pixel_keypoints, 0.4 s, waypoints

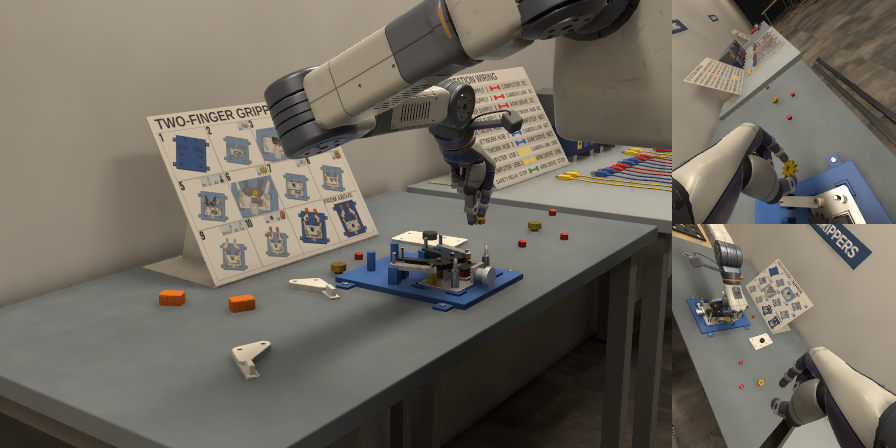R 514 -294 1591, 1 97 23, -99 -2 15, 8, tips 15 30 125, 15 64 126, 6 44 74, -10 40 66, -21 39 59. L 234 -17 1465, 1 97 24, -51 21 -83, 11, tips 15 -29 125, 15 -66 126, 6 -43 69, -10 -41 61, -22 -40 56. Base. Camera 1233, -2 -97 -24

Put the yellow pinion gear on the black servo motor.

R786154500792256500773256500t500500500i500500500m500500500r500500500l500500500 L634398450629511454636508447t500494498i500506499m500500501r500500500l501500500
